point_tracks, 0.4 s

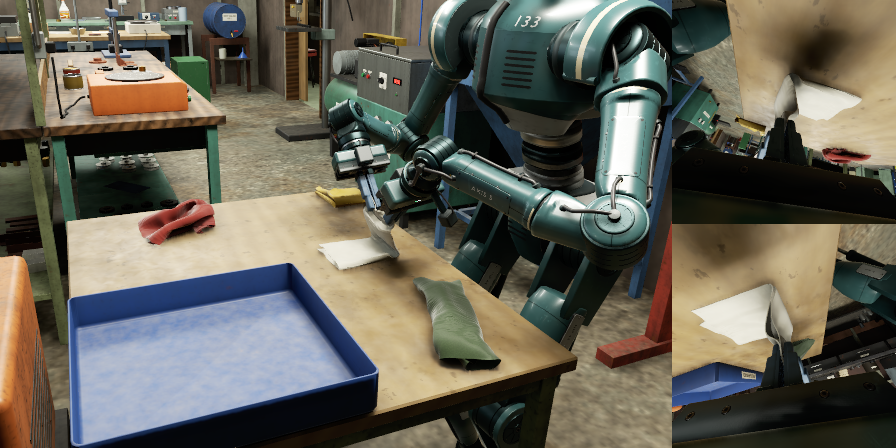R 77 -41 1256, 27 92 -29, 95 -20 25, 3. L 109 -15 1186, -27 45 85, -87 25 -42, 3. Base. Camera 518, 2 -93 -37
0: (356.3, 151.6, 1.291)
1: (367.2, 204.1, 1.253)
2: (377.5, 202.0, 1.259)
10: (414.6, 184.3, 1.085)
11: (385.9, 217.0, 1.182)
12: (395.6, 214.1, 1.191)
base: (0.000, 0.000, 0.000)

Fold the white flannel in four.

0: (341.1, 156.9, 1.281)
1: (351.1, 210.7, 1.247)
2: (362.2, 207.4, 1.246)
10: (396.8, 190.6, 1.075)
11: (370.2, 225.0, 1.170)
12: (378.3, 219.2, 1.182)
